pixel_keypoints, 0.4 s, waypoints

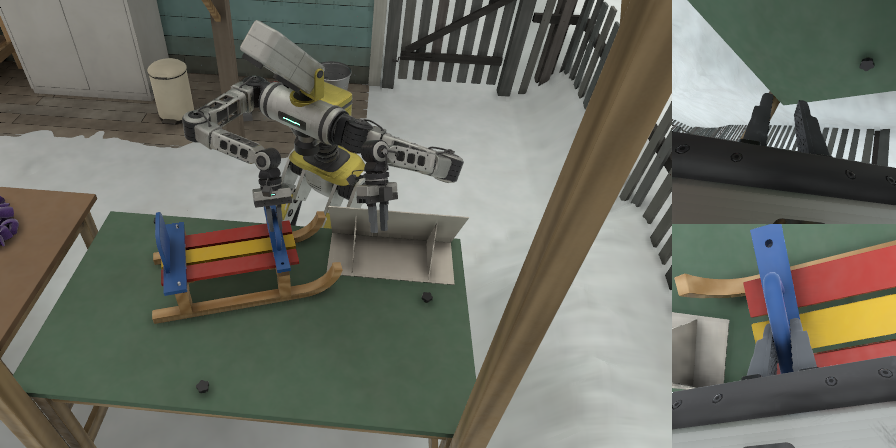R -184 8 1595, 8 95 30, -97 14 -19, 15. L 119 9 1446, 6 98 16, 79 -15 59, 26. Base. Camera 1318, 2 -72 -69

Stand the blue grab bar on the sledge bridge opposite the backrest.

R435451506443506505437508507 B500500500
